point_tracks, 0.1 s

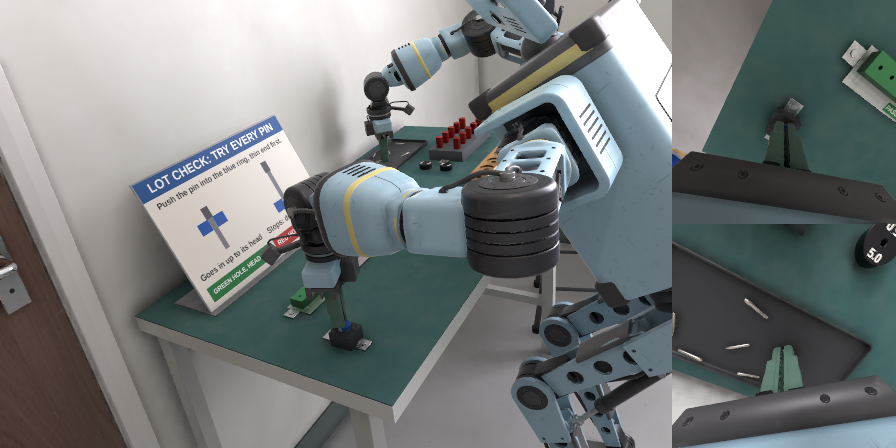R 143 -195 1622, 16 88 45, 11 44 -89, 3. L 4 151 898, 17 89 43, 24 -46 86, 3. Base. Camera 575, -16 -89 -44
0: (378.9, 116.5, 1.568)
1: (383.2, 154.9, 1.632)
2: (384.7, 157.5, 1.612)
10: (324.7, 252.4, 0.846)
11: (339.2, 312.2, 0.908)
12: (335.8, 321.0, 0.888)
base: (0.000, 0.000, 0.000)

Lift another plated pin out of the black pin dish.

0: (378.2, 108.6, 1.557)
1: (382.6, 147.8, 1.619)
2: (383.9, 150.0, 1.601)
10: (323.7, 247.5, 0.843)
11: (338.2, 308.5, 0.903)
12: (335.2, 316.0, 0.886)
